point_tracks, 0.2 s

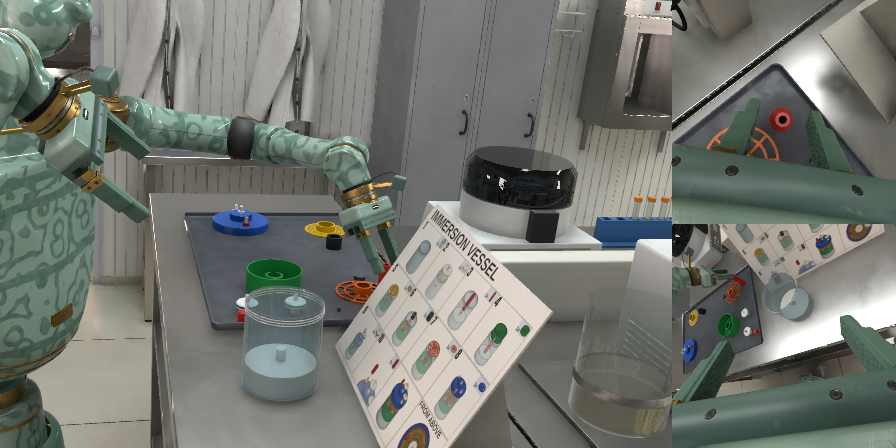R -243 -55 990, 56 54 63, 16 68 -72, 110. L 95 75 1524, 36 93 -2, -60 22 -77, 48. Base. Camera 1522, 9 -95 -31
0: (60.1, 117.4, 0.915)
1: (137.3, 145.8, 1.037)
2: (135.5, 213.6, 0.944)
10: (362.3, 203.3, 1.526)
11: (375.3, 267.5, 1.497)
12: (395.3, 258.2, 1.550)
base: (0.000, 0.000, 0.000)

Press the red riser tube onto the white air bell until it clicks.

0: (60.0, 117.6, 0.915)
1: (137.2, 145.9, 1.037)
2: (135.4, 213.7, 0.943)
10: (361.1, 211.2, 1.531)
11: (374.1, 275.3, 1.502)
12: (394.1, 265.8, 1.555)
